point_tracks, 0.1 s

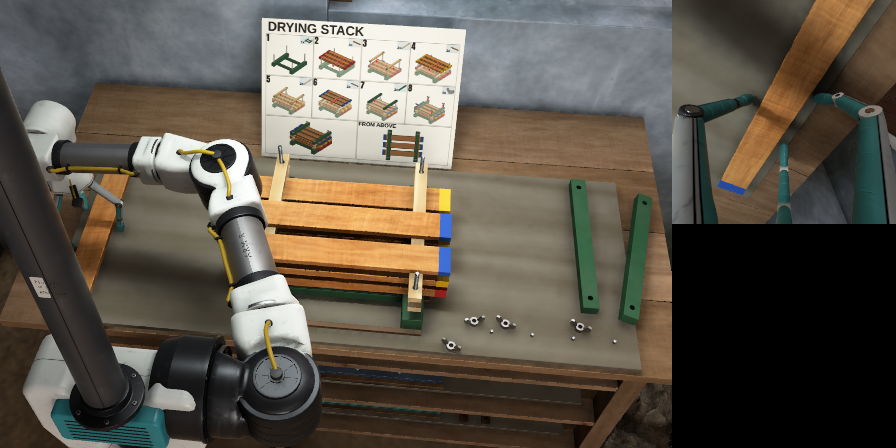R -501 3 1591, 1 59 81, -100 -7 7, 102, tips 0 -58 199, 50 29 200, -50 29 200. Base. Camera 1302, -1 -59 -81
0: (74.6, 187.9, 1.494)
1: (120.1, 226.7, 1.587)
2: (62.3, 222.3, 1.595)
3: (0.000, -0.058, 0.199)
4: (0.050, 0.029, 0.200)
5: (-0.050, 0.029, 0.200)
base: (0.000, 0.000, 0.000)

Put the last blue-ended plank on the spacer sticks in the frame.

0: (74.7, 188.0, 1.494)
1: (118.5, 226.7, 1.587)
2: (64.0, 222.5, 1.595)
3: (0.000, -0.052, 0.199)
4: (0.045, 0.026, 0.200)
5: (-0.045, 0.026, 0.200)
